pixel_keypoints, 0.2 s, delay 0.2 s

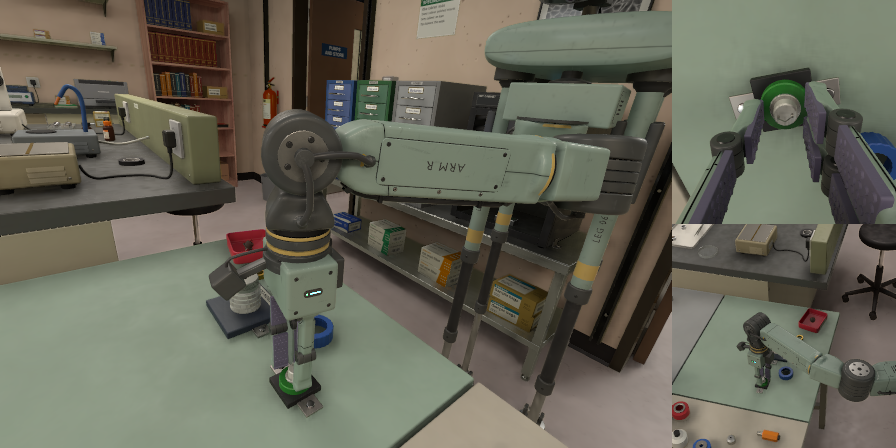R -47 162 387, -6 93 36, -44 -35 82, 29. Camera 333, 6 -93 -36

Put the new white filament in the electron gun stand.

R461571500462713532457695470
